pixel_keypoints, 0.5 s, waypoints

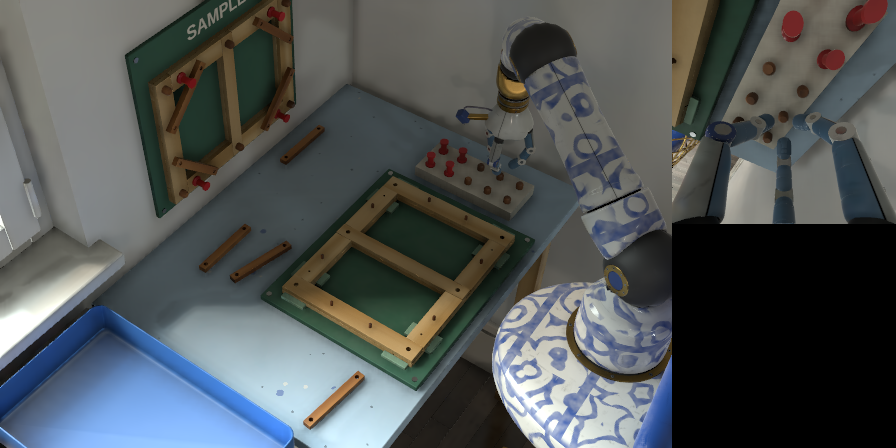R 331 -123 1906, 0 69 72, 55 -60 58, 25, tips 0 -21 146, 17 10 146, -18 10 146. Base. Camera 1352, 0 -69 -72

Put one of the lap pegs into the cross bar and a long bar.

R670355510658430511666413509t500503500i498499500m501500500 B500500500
